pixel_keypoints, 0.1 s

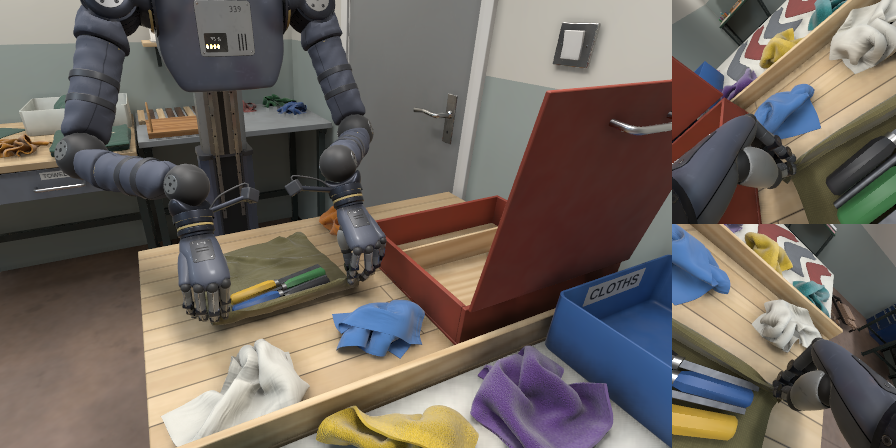R -197 150 706, -2 88 47, 41 44 -80, 0, tips 15 41 125, 21 50 125, 3 49 126, -13 46 122, -27 49 109. L 34 102 803, -2 88 47, -45 -42 79, 0, tips 16 -38 125, 22 -50 126, 2 -48 124, -12 -47 122, -27 -49 109. Base. Camera 1304, 1 -89 -46

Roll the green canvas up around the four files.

R373529511381613509383622509t505538479i498480490m502488493r500500500l500500500 L515485510511562508516570508t504461478i496522488m503508495r500500500l500500500 B500500500
